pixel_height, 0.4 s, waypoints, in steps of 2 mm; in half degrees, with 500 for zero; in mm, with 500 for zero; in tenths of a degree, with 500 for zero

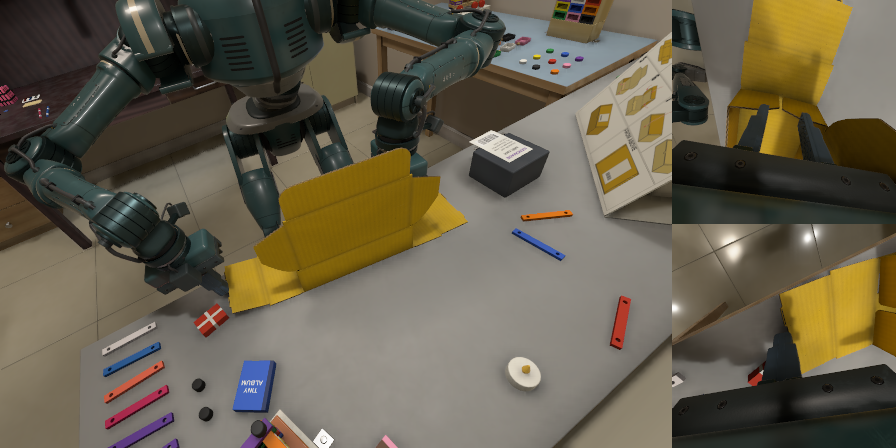R -278 469 319, 21 97 9, 91 -23 34, 0. L 59 425 444, 0 100 -3, 38 -3 -92, 38. Base. Camera 1198, -10 72 69, 99 14 0

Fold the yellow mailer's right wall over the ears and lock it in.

R232277372510499474501 L397211376503500500502 B500500500
